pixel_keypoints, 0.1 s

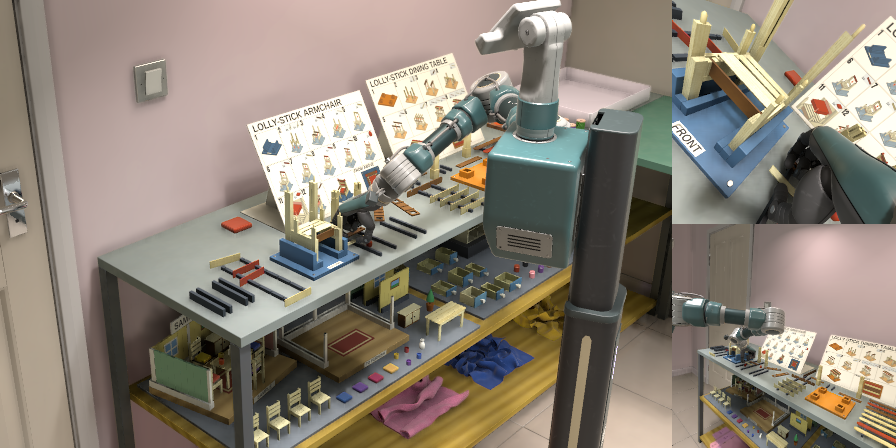R 38 41 2284, -4 89 46, -87 -25 42, 10, tips 18 29 107, 18 64 108, 7 43 74, -10 40 66, -22 39 59. Base. Camera 1037, 1 -90 -43

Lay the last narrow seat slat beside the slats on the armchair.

R517459501522530500508524502t500500500i501500500m500500500r500501499l500500500
